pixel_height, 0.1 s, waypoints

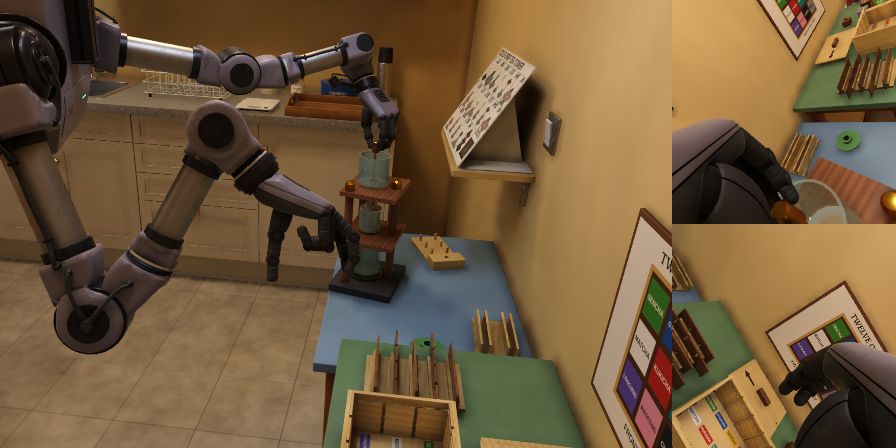R -17 377 701, 13 95 -28, 98 -8 17, 90, tips 15 -5 124, 25 99 125, 5 99 125, -11 40 66, -27 38 59. L 120 398 1409, 0 100 1, -68 0 74, 15, tips 15 -32 124, 22 -62 125, 5 -61 124, -12 -41 57, -27 -38 53. Base. Camera 792, 2 40 91, 100 -5 0

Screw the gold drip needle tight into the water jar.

R310267415500499500500t500501500i500500500m500499500r500500500l500500500 L375144395500500500503t500502499i500498500m500497500r500500500l500500500 B500500500
